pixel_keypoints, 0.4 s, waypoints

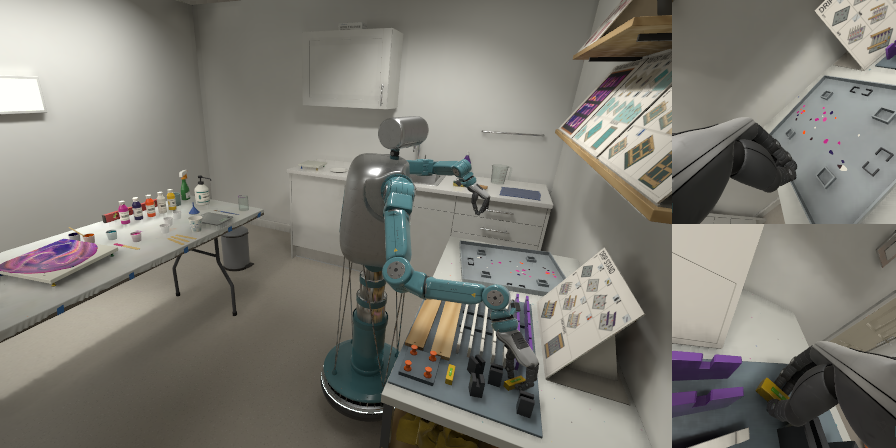R 480 413 939, -3 93 36, 36 34 -87, 18, tips 15 30 124, 21 63 125, 4 62 126. L 672 -56 1669, -3 93 35, -93 -15 34, 0, tips 14 -42 123, 21 -50 125, 4 -49 124. Base. Camera 738, 3 -93 -36

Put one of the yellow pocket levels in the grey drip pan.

R689672497675722494683734501t500501500i500495500m500497499 L644444500t502489496i499509496m500503499 B500500500
